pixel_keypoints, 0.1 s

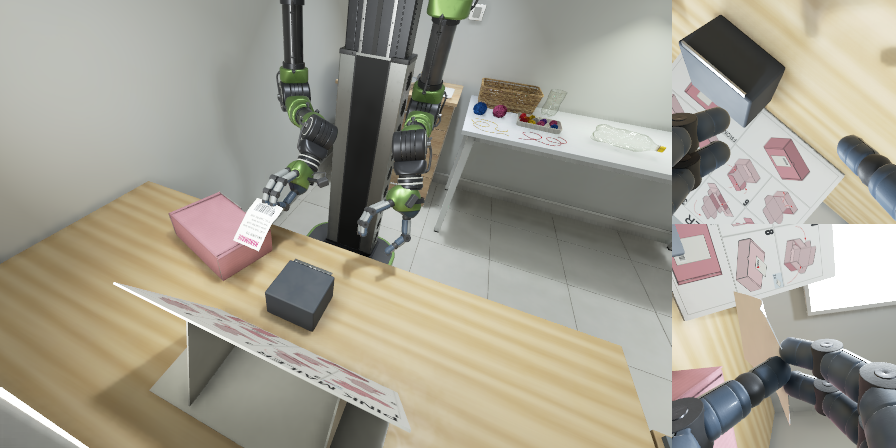R -150 -50 709, -49 61 -62, -5 -73 -69, 0, tips 0 -5 142, 12 6 145, -12 6 144. L 98 38 735, -58 81 -1, 78 57 26, 66, tips 0 42 145, 12 -41 147, -12 -41 147. Base. Camera 619, 7 -76 -64

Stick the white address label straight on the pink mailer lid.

R445418546414458559411450560t500518490i500480489m500481489 L553457509533528512514497461t500500500i500500500m500500500 B500500500
